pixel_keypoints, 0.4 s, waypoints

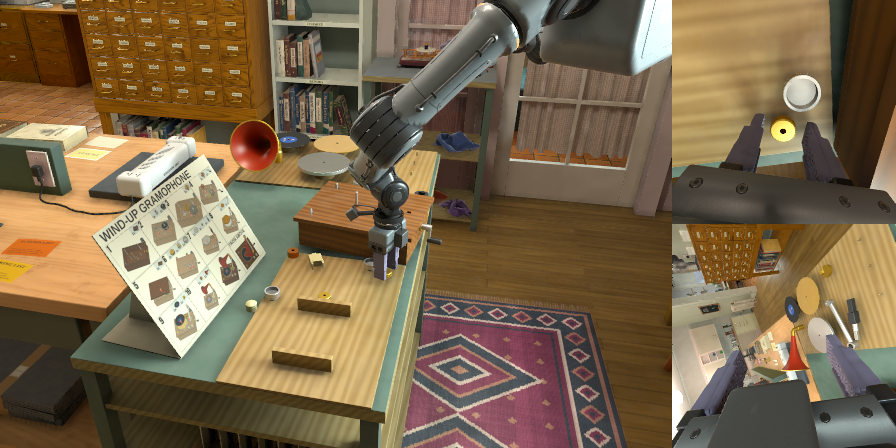R 332 -459 1660, -63 12 77, 40 90 19, 94. L 119 107 1390, 0 88 48, 55 -41 73, 45. Base. Camera 798, -1 -87 -49

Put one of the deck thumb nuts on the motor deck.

R650237500 L550502502551564492546571513 B500500500
